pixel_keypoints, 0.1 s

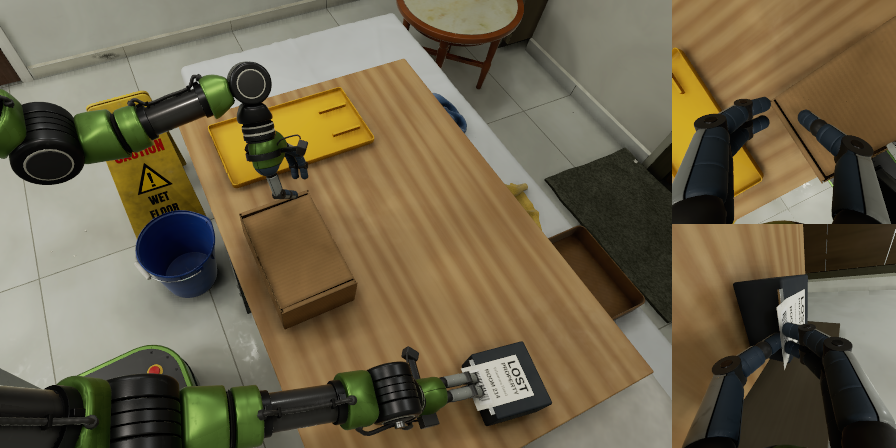R 241 295 854, 86 5 51, 44 -56 -70, 0, tips 0 -8 145, 12 6 147, -12 6 147. L -85 -85 997, 38 46 80, -23 89 -39, 30, tips 0 24 145, 12 -23 147, -12 -24 147. Base. Camera 1775, 4 -53 -85

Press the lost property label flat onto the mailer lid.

R584752464633741467641735466t500507497i500494498m500494498 L430388500455455499463421501t500500500i500500500m500500500 B500500500
